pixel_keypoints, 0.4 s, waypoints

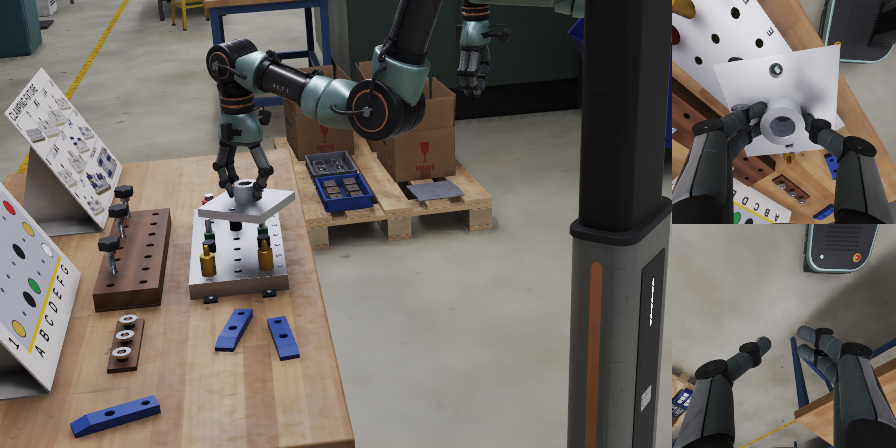R 310 -303 2141, 6 93 36, -54 34 -77, 28, tips 0 -23 145, 12 22 146, -12 22 146. L -163 -63 1757, 6 93 37, 80 18 -57, 34, tips 0 26 145, 12 -26 147, -12 -25 146. Base. Camera 692, -6 -93 -37

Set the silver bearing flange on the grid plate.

R637212500642290500633297500t500500500i500500500m500500500 L402350500417447502401442497t500476491i500520494m500519494 B499500493
